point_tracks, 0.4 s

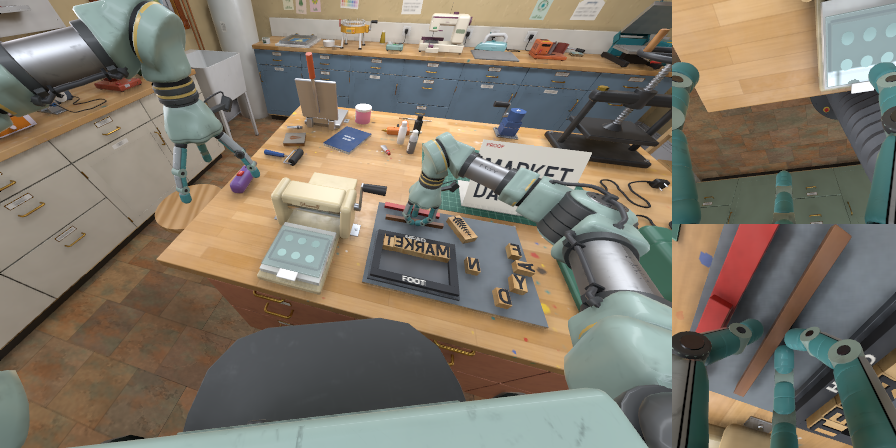R 250 -12 709, 0 66 75, -24 73 -64, 16, tips 0 -29 147, 9 5 147, -9 5 147. L -261 -109 489, 0 66 75, 100 -7 6, 142, tips 0 82 147, 71 -41 147, -71 -41 147. Base. Camera 559, 0 -66 -75
0: (425.6, 190.1, 0.618)
1: (414.2, 215.2, 0.720)
2: (414.1, 223.5, 0.697)
3: (0.000, -0.029, 0.147)
4: (0.009, 0.005, 0.147)
5: (-0.009, 0.005, 0.147)
10: (188.8, 117.3, 0.399)
11: (253.4, 171.2, 0.494)
12: (177.2, 175.1, 0.485)
13: (0.000, 0.082, 0.147)
14: (0.071, -0.041, 0.147)
15: (-0.071, -0.041, 0.147)
base: (0.000, 0.000, 0.000)

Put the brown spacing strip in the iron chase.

0: (428.9, 181.8, 0.596)
1: (416.7, 208.8, 0.699)
2: (416.6, 217.2, 0.675)
4: (0.009, 0.004, 0.147)
10: (188.7, 117.3, 0.399)
11: (253.4, 171.2, 0.494)
12: (177.1, 175.1, 0.484)
